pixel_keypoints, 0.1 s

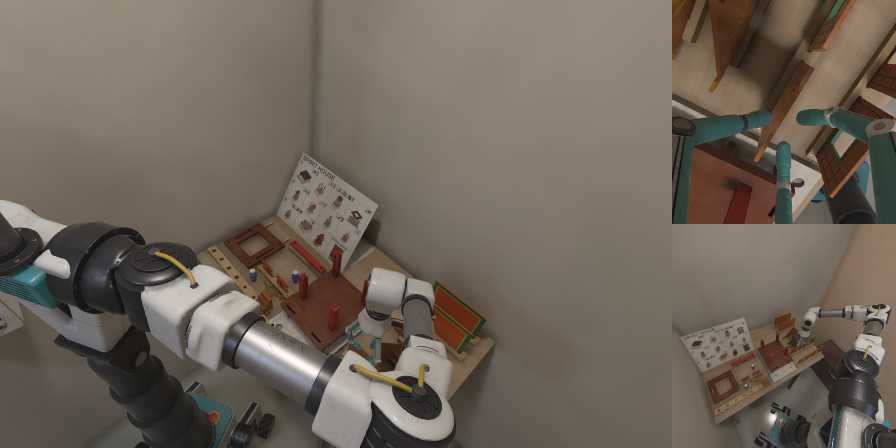R 85 347 940, -7 72 69, -74 43 -52, 29, tips 0 -21 199, 18 10 200, -19 10 199. Base. Camera 1037, 7 -72 -69

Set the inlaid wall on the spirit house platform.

R535656507536680508522698504t500500500i500500500m500500500 B500500500
